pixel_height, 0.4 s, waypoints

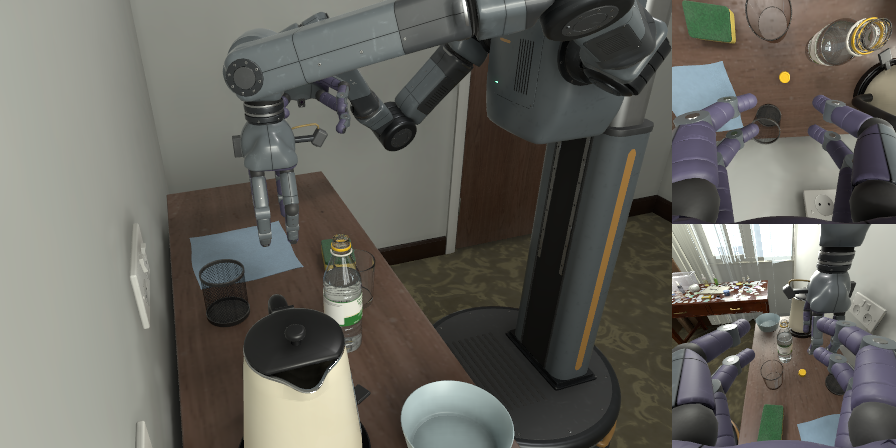R -53 304 936, 19 29 -94, -98 0 -20, 84, tips 22 -52 176, 22 51 176, -22 51 176, -22 -52 176. L -115 429 781, 0 100 0, 21 0 -98, 70, tips 22 45 176, 22 -44 176, -22 -44 176, -22 44 176. Camera 640, -2 49 87, 100 3 0

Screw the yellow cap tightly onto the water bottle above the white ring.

R314172230500500500501t500500500i500500500m500499500r500500500 L280274104500500500501i500500501m500500501r500500501
